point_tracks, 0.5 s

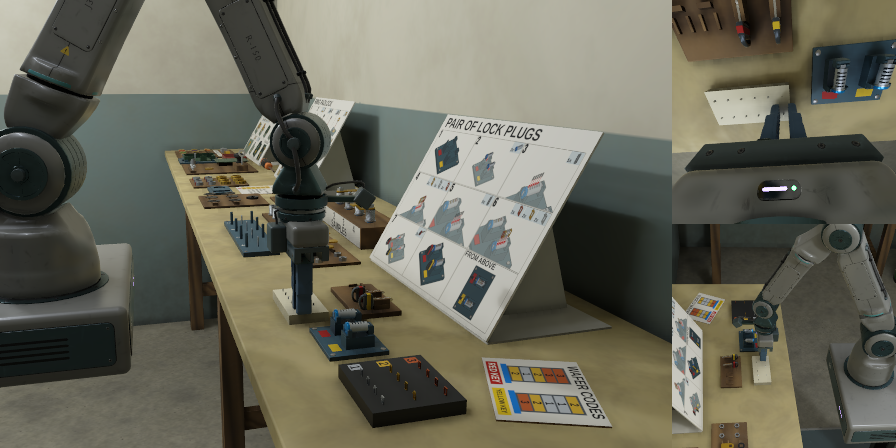R -47 109 918, -1 97 22, 28 22 -93, 12. Camera 331, 0 -98 -22
0: (300.5, 216.7, 0.891)
1: (298.3, 297.9, 0.933)
2: (303.7, 305.5, 0.903)

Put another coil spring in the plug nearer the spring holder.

0: (300.6, 216.7, 0.891)
1: (299.3, 299.3, 0.927)
2: (302.7, 304.0, 0.908)
